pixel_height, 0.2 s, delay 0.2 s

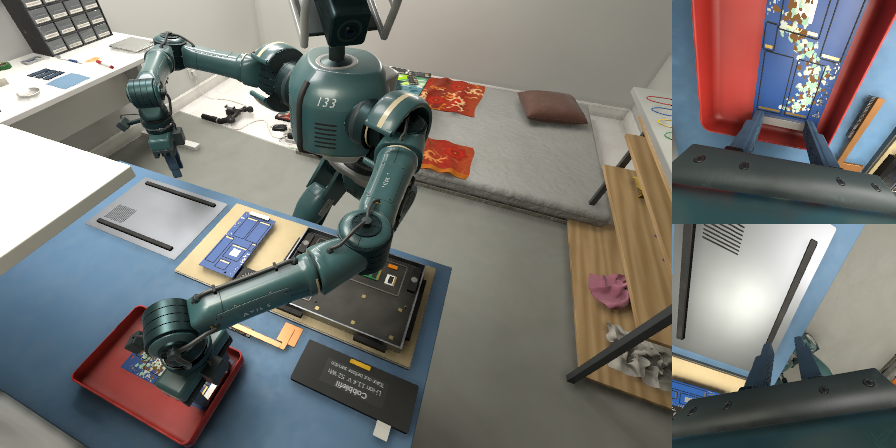R -428 545 717, 0 100 -1, -24 1 97, 30. L -214 615 194, 1 100 -1, 39 0 92, 55. Base. Camera 637, 0 73 69, 100 0 0

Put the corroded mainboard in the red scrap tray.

L213381021499500500515 B500500500
